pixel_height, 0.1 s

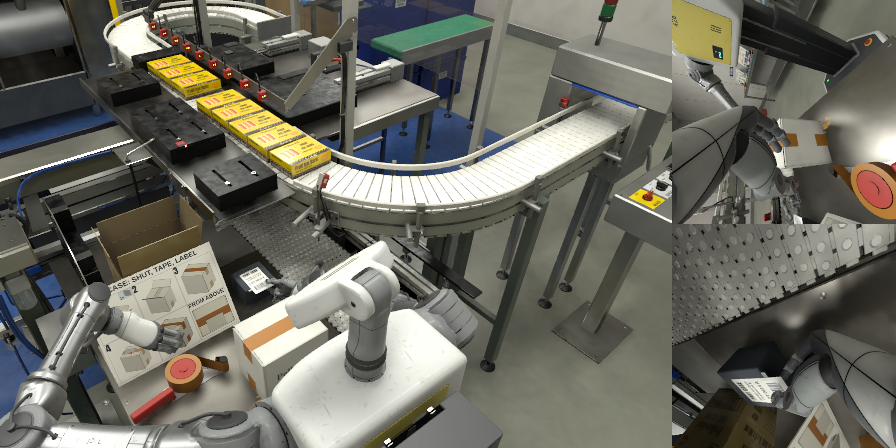R -216 1286 1272, -93 0 37, 0 100 0, 10, tips 15 32 134, 16 69 135, 7 47 80, -11 43 71. L -435 1073 858, 26 79 56, -91 0 42, 46, tips 14 -20 134, 25 -81 135, 7 -82 136, -12 -82 131. Base. Camera 1362, 1 62 78, 100 -1 0

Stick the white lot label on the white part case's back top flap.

R269285076500500500493t501505500i501496500m500500500r501500500 L164340288500500500501t500500500 B500500500
